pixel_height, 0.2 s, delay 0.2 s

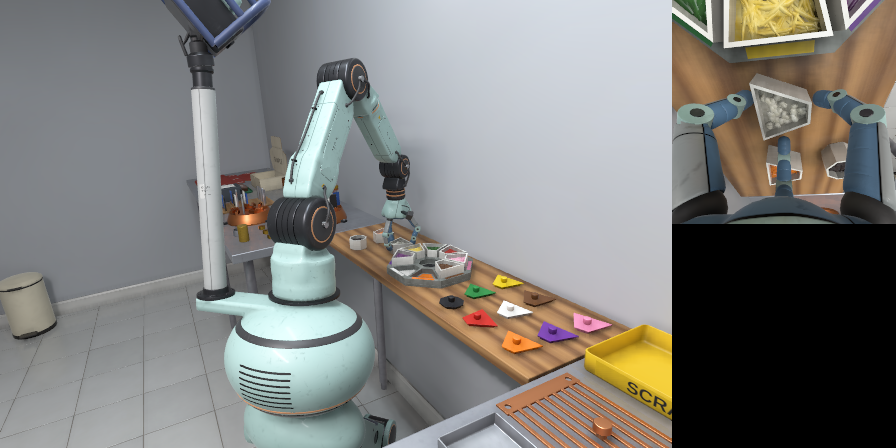R 161 480 1298, 0 100 1, -98 0 20, 74, tips 0 -45 146, 39 22 146, -39 22 147. Camera 512, -3 29 96, 100 9 0

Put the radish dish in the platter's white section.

R397241032500500500479t500509500i494496500m512493500
